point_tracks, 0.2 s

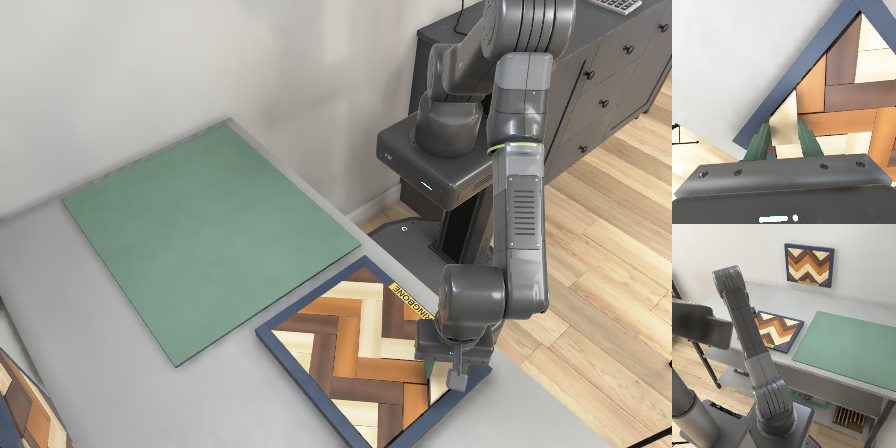R 176 243 860, 0 67 74, -100 -7 6, 38. Base. Camera 855, 0 -67 -74
0: (454.3, 332.7, 0.771)
1: (459.6, 371.6, 0.858)
2: (424.0, 368.6, 0.861)
base: (0.000, 0.000, 0.000)

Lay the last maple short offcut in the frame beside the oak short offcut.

0: (453.0, 333.6, 0.774)
1: (455.6, 372.0, 0.862)
2: (425.7, 369.5, 0.865)
